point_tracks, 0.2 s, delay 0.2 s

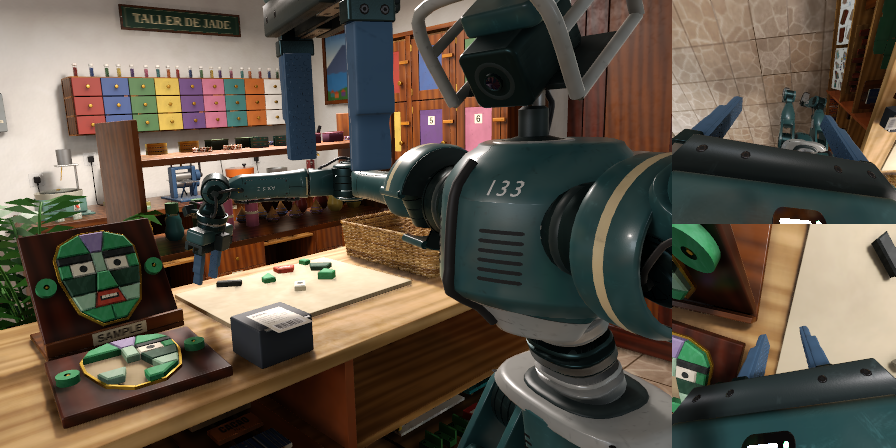R -300 119 1233, -17 94 29, 43 -20 88, 43. L -4 -50 338, 5 98 19, -36 -16 92, 110. Base. Camera 438, -5 -98 -19
0: (210.2, 225.9, 1.198)
1: (195.8, 278.7, 1.205)
2: (213.5, 271.0, 1.261)
10: (318.6, -61.6, 0.315)
11: (298.4, 141.9, 0.397)
12: (373.2, 147.0, 0.278)
base: (0.000, 0.000, 0.000)

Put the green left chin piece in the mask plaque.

0: (234.8, 218.5, 1.283)
1: (221.9, 267.5, 1.296)
2: (241.4, 261.4, 1.345)
10: (318.9, -61.7, 0.315)
11: (298.6, 141.8, 0.397)
12: (373.5, 146.7, 0.278)
